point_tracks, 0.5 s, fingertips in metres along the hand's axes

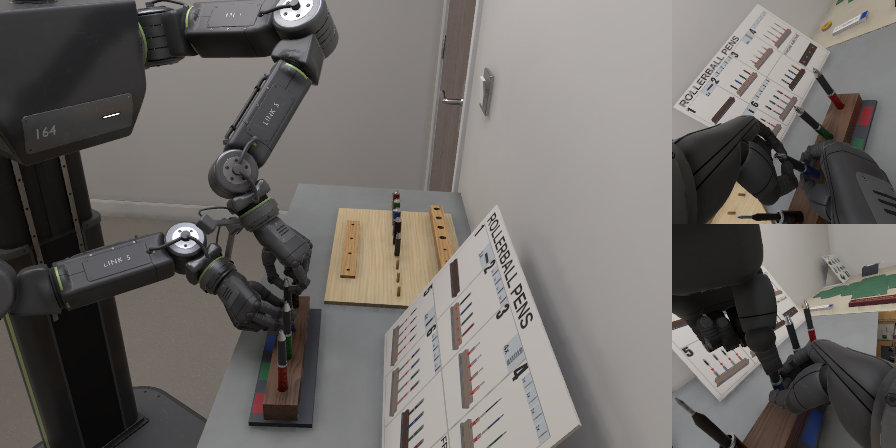R -77 147 890, 82 41 40, 19 46 -87, 7, tips 14 28 105, 20 46 105, 6 48 105, -8 36 47, -18 35 43. L -75 106 872, 3 87 50, -85 -23 46, 1, tips 15 -29 90, 15 -48 92, 5 -38 53, -8 -35 47, -18 -34 43. Base. Camera 616, 2 -89 -46
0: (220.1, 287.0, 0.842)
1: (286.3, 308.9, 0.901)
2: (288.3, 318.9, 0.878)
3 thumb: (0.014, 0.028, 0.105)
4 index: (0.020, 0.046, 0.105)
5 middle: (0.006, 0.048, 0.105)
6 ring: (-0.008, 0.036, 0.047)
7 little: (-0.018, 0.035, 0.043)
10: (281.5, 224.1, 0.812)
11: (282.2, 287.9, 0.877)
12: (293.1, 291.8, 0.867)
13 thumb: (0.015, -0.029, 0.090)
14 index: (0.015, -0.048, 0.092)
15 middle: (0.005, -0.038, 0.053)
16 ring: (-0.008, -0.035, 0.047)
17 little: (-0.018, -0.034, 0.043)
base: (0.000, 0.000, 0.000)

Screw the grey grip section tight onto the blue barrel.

0: (219.8, 286.6, 0.842)
1: (286.3, 309.7, 0.899)
2: (287.8, 317.2, 0.881)
3 thumb: (0.015, 0.047, 0.098)
4 index: (0.018, 0.036, 0.101)
5 middle: (0.005, 0.040, 0.101)
6 ring: (-0.009, 0.035, 0.047)
10: (281.8, 223.9, 0.812)
11: (285.2, 286.7, 0.879)
12: (290.7, 293.1, 0.864)
13 thumb: (0.017, -0.045, 0.080)
14 index: (0.019, -0.030, 0.080)
